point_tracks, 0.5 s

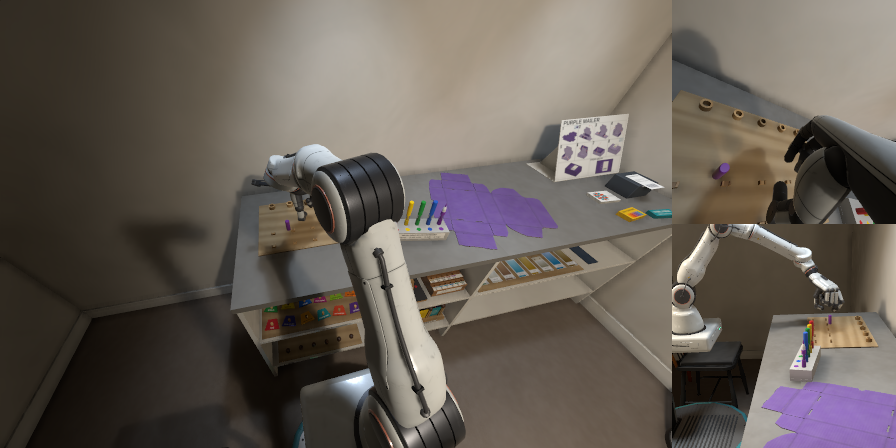R -105 -46 944, 10 73 68, 30 -67 68, 21, tips 24 36 154, 24 97 157, 9 61 106, -14 57 94, -30 55 84. Base. Camera 1519, 0 -72 -69
0: (302.1, 185.4, 0.863)
1: (305.9, 214.6, 0.930)
2: (309.9, 207.8, 0.958)
3: (0.024, 0.036, 0.154)
4: (0.024, 0.097, 0.157)
5: (0.009, 0.061, 0.106)
6: (-0.014, 0.057, 0.094)
7: (-0.030, 0.055, 0.084)
base: (0.000, 0.000, 0.000)

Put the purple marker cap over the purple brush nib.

0: (279.6, 192.3, 0.887)
1: (284.8, 220.3, 0.954)
2: (289.1, 213.6, 0.982)
4: (0.024, 0.096, 0.156)
7: (-0.030, 0.055, 0.085)
